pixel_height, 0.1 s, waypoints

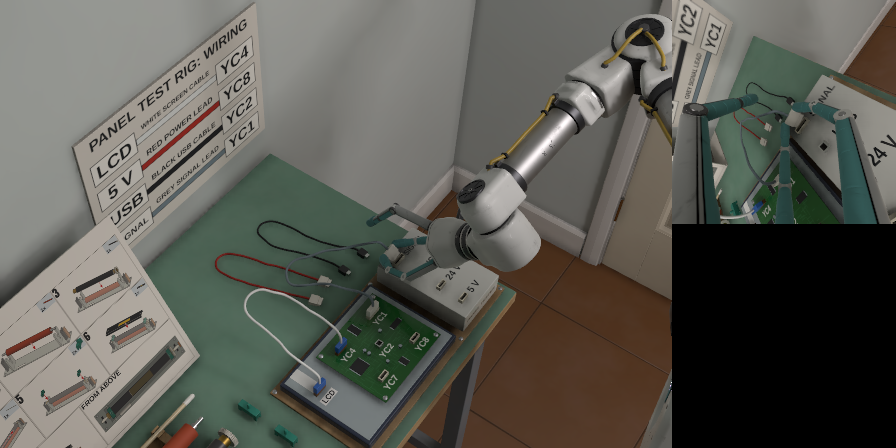R 94 1360 1056, -57 67 47, 54 74 -40, 49, tips 0 -51 199, 19 10 202, -17 12 200. Base. Camera 1437, 0 78 63, 100 0 0

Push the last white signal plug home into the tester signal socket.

R389246079495504499485t500499500i493499498m507499498 B500499500
